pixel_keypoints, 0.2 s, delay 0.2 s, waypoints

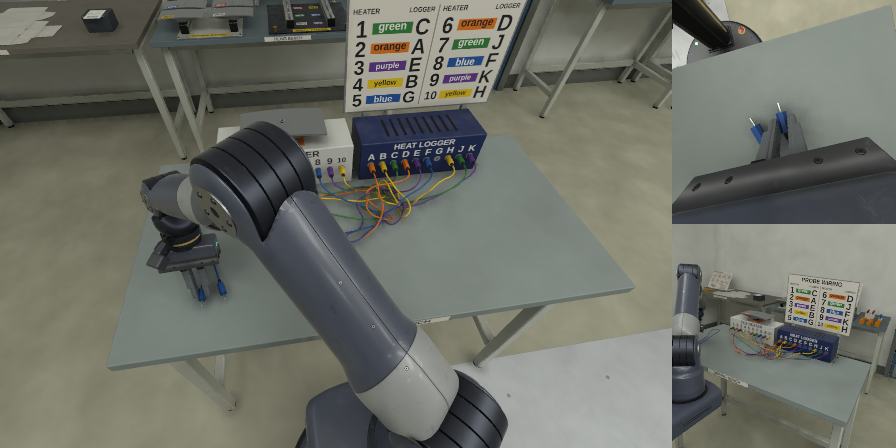R -284 139 693, 6 86 50, -98 15 -15, 13. Base. Head -9 50. Camera 648, 1 -64 -77

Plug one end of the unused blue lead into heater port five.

R357489459370567458361565467 B500500500
